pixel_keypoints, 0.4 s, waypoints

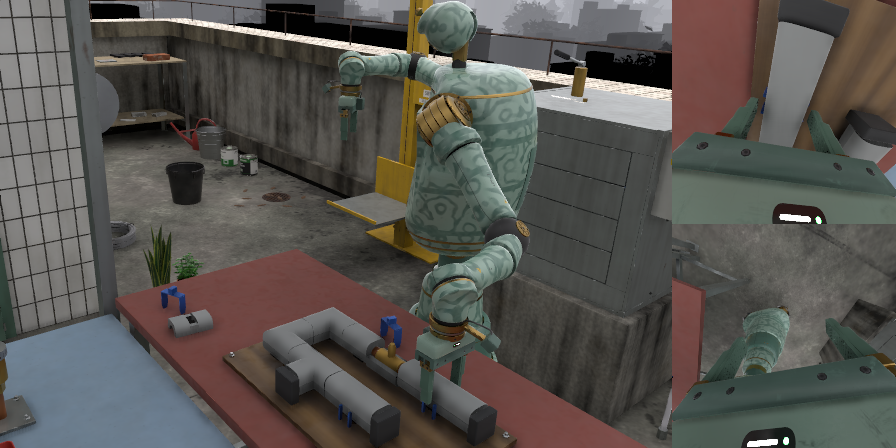R 41 -297 2065, -3 93 36, 27 -34 90, 110. L 197 307 1193, -3 93 36, -78 20 -59, 70. Base. Camera 768, 3 -93 -36

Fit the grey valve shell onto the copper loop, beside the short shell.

R513306500 L609651496587748496619723496 B500500500
